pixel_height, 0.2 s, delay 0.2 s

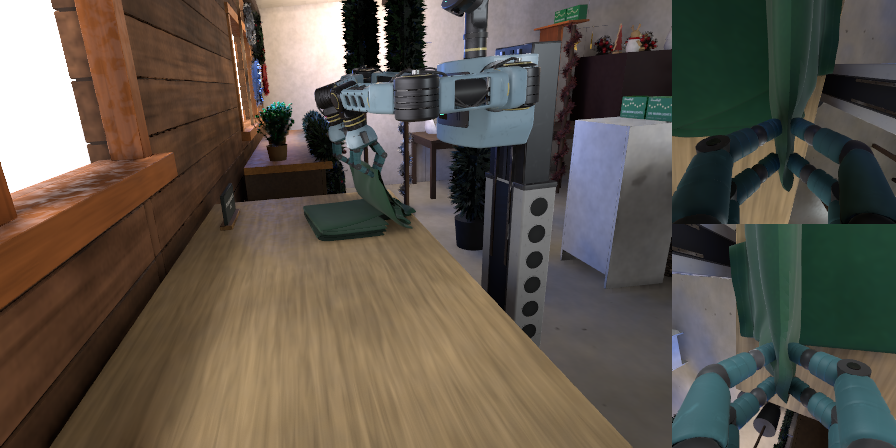R 38 241 1391, 29 95 8, -92 30 -24, 2, tips 18 -11 129, 19 8 128, -19 10 128, -19 -11 129. L 89 240 1194, 29 95 7, 92 -30 25, 3, tips 19 12 129, 19 -8 128, -19 -10 129, -19 10 128. Base. Camera 412, -2 31 95, 100 6 0

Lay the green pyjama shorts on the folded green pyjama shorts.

R339170143500500499498t500516492i500476486m500474485r500528484 L358182143501500498497t499482491i500524486m500525485r500475485 B500500500
